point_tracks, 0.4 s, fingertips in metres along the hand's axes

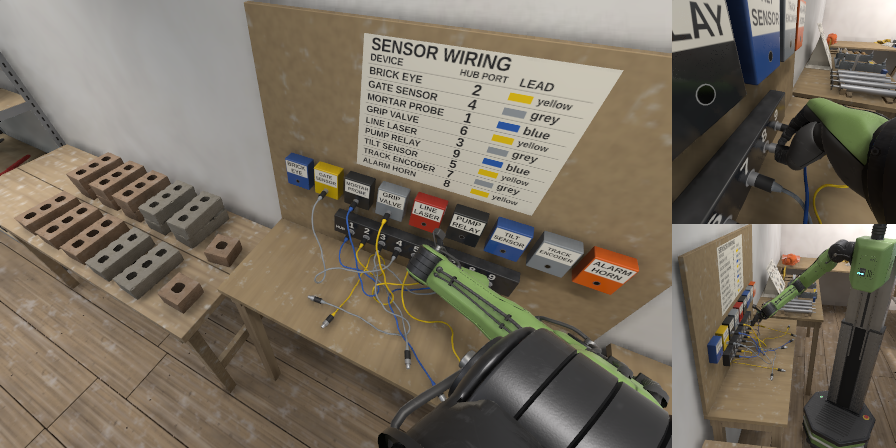R 342 154 807, 25 25 93, 90 30 -33, 0, tips 16 38 124, 18 61 126, 7 45 63, -11 44 55. Base. Head -34 46. Camera 1625, 0 -70 -72
0: (473.4, 277.9, 0.695)
1: (461.9, 280.5, 0.810)
2: (469.9, 283.3, 0.804)
3 thumb: (0.016, 0.038, 0.124)
4 index: (0.018, 0.061, 0.126)
5 middle: (0.007, 0.045, 0.063)
6 ring: (-0.011, 0.044, 0.055)
base: (0.000, 0.000, 0.000)
head: (-0.599, 0.800)

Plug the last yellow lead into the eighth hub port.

0: (472.9, 277.1, 0.697)
1: (461.3, 279.7, 0.812)
2: (469.2, 282.4, 0.806)
3 thumb: (0.020, 0.071, 0.106)
4 index: (0.023, 0.024, 0.106)
6 ring: (-0.011, 0.043, 0.056)
